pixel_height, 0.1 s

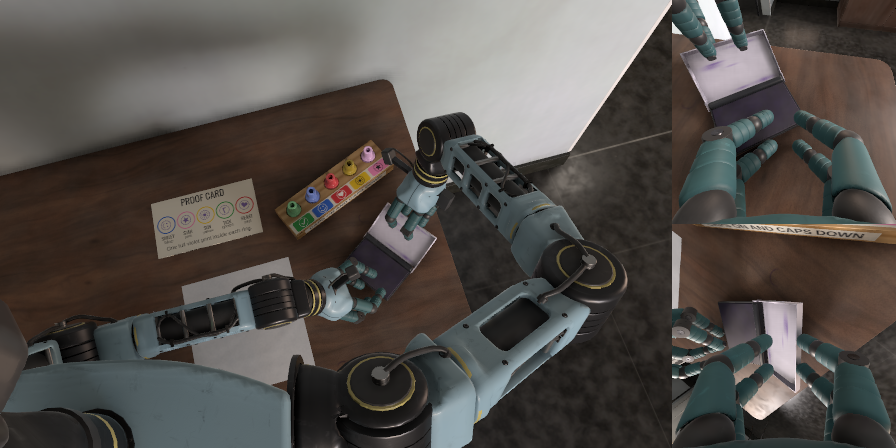R 65 942 357, -22 94 -25, 62 34 71, 24, tips 19 -19 131, 19 21 131, -19 22 131, -19 -20 131. L -9 969 241, 65 70 27, 39 -1 -92, 20, tips 18 18 131, 19 -18 131, -19 -15 130, -19 18 131. Base. Camera 998, -7 93 35, 100 7 0

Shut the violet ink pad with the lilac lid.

R402223078493500506497i500497499m500496499r500500500 L368287030500500500500t500500500i500500500m500493502r500500500 B500500500
